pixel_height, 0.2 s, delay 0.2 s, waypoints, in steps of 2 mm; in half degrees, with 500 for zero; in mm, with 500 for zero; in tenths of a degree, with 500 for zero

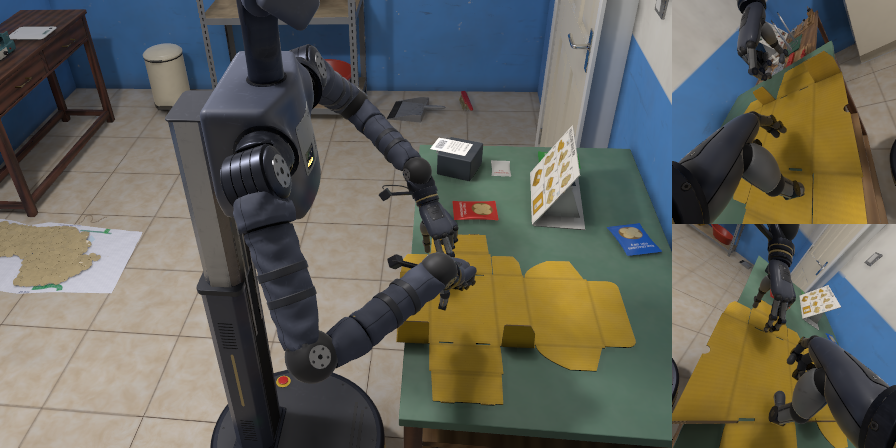R 196 1054 1112, 8 99 11, 43 -13 89, 28, tips 16 17 107, 16 77 107, 6 44 74, -10 40 66, -21 39 59. L 190 1100 1298, 7 99 -12, -36 14 92, 82, tips 15 2 124, 23 -95 125, 6 -95 125, -10 -41 66, -22 -39 59. Base. Camera 1987, -4 60 80, 100 6 0

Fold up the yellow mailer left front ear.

R468290461486481508499t500500500i500500500m500500500r500500500l500500500 L412245440480475492499t501499500i501501500m500500500r500500499l501500499 B500500501
